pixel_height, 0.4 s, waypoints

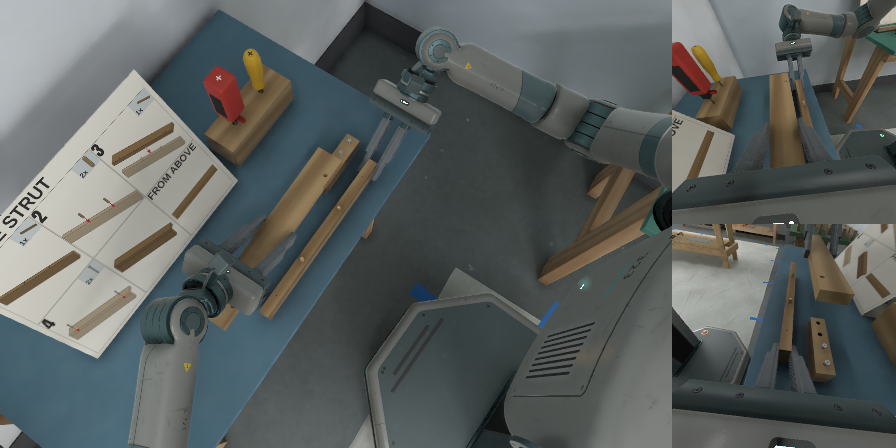R 64 982 428, -45 61 -66, -83 0 56, 18. L -109 887 271, 44 58 68, 84 0 -54, 50. Base. Camera 1002, 0 95 31, 100 0 0

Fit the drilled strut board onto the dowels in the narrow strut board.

R369169020499500501482 L311218101501503500490 B500500500
